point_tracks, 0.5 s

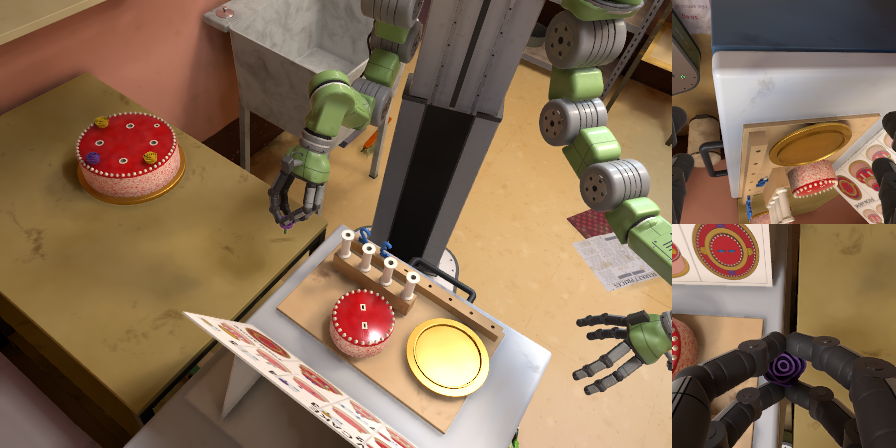R -96 -14 1040, -35 88 34, -85 -45 29, 0, tips 19 -5 146, 18 8 147, -18 7 145, -18 -7 146. L 480 248 996, -66 43 62, -40 49 -77, 126, tips 19 74 146, 18 -74 146, -18 -74 146, -18 74 146. Base. Camera 990, 10 -63 -77
0: (306.8, 161.1, 0.999)
1: (291.2, 218.4, 1.037)
2: (283.0, 213.9, 1.042)
3: (0.019, -0.005, 0.146)
4: (0.018, 0.008, 0.147)
5: (-0.018, 0.007, 0.145)
6: (-0.018, -0.007, 0.146)
10: (650.5, 333.8, 0.922)
11: (584.7, 380.3, 0.939)
12: (586.9, 328.2, 1.052)
13: (0.019, 0.074, 0.146)
14: (0.018, -0.074, 0.146)
15: (-0.018, -0.074, 0.146)
16: (-0.018, 0.074, 0.146)
base: (0.000, 0.000, 0.000)

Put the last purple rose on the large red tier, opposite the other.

0: (260.4, 140.7, 1.032)
1: (238.3, 192.6, 1.074)
2: (232.8, 186.9, 1.082)
3: (0.018, 0.003, 0.142)
4: (0.018, -0.007, 0.140)
5: (-0.018, -0.005, 0.139)
6: (-0.018, 0.007, 0.140)
10: (650.6, 333.8, 0.922)
11: (584.7, 380.3, 0.939)
12: (587.0, 328.2, 1.052)
13: (0.019, 0.075, 0.146)
